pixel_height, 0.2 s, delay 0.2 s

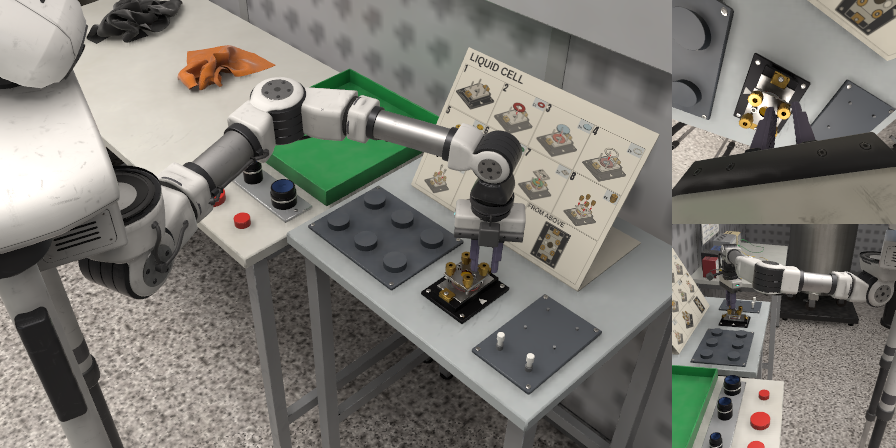R 217 935 990, 0 100 0, 99 0 -16, 23. Base. Camera 1006, -3 64 76, 100 4 0

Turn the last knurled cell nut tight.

R484263071500392500500 B500500500
